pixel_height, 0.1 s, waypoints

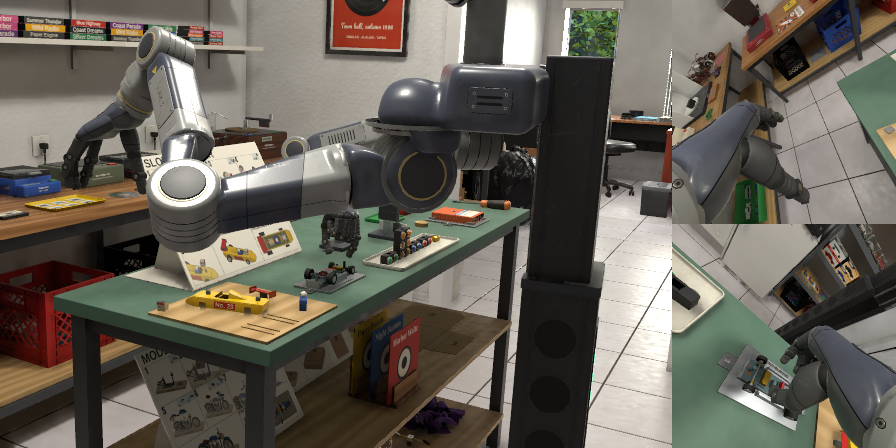R 23 432 1704, -4 99 -13, 87 -3 -49, 21, tips 15 22 124, 16 73 126, 6 43 74, -10 40 65, -21 39 58. L -353 223 1260, 0 100 0, 94 0 -34, 96, tips 15 12 123, 21 -106 124, 4 -106 125, -13 -107 122, -28 -104 102. Base. Camera 499, 1 21 98, 100 -4 0

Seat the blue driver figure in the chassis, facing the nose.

R329251077503531497501t500500500i500499500m500500500r500500501l500500499 L110182276500500500500 B500500500
